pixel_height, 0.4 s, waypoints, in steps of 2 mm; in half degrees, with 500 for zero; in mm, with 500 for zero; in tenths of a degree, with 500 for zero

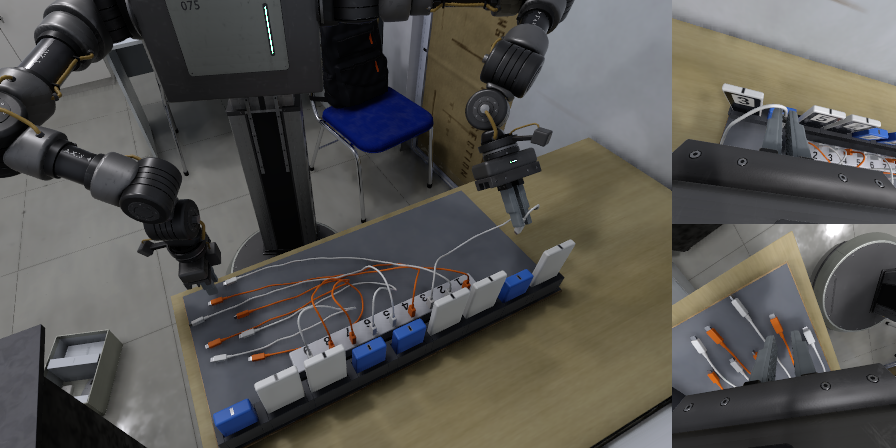R -298 712 490, 5 100 3, -20 -2 98, 20. L 315 563 513, 27 68 -68, -91 -5 -42, 7. Base. Camera 1529, -3 74 67, 100 5 0

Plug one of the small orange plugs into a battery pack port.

R213289397496500506500 L553230479499500493493 B500500500
